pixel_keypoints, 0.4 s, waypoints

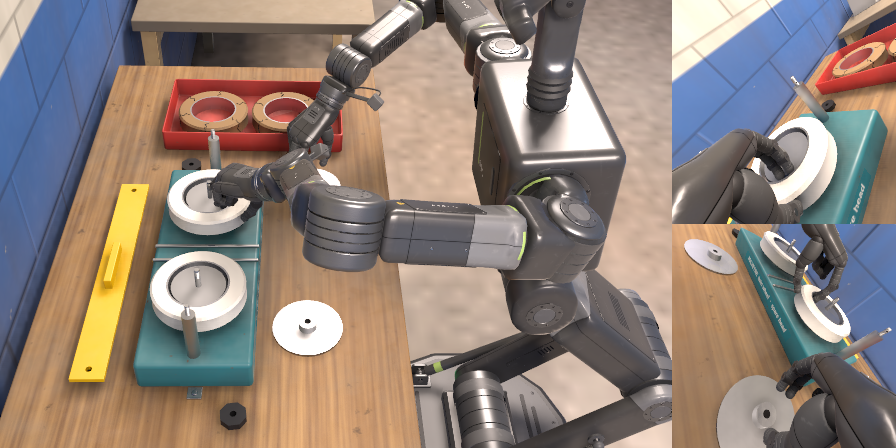R -50 -120 1591, -4 73 68, -74 43 -51, 44, tips 15 17 124, 23 76 126, 6 76 126, -10 41 66, -22 39 60. L -188 -31 1413, -27 60 75, 77 60 -20, 30, tips 15 -22 124, 24 -67 125, 7 -67 125, -10 -43 56, -22 -42 51. Base. Camera 1851, 4 -73 -68

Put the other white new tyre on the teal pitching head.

R476342500488403501463423499t500500500i500501500m500500500r500500500l500500500 L410412501413492500385460503t500507500i500489500m499485500r500502505l501503507 B500500500
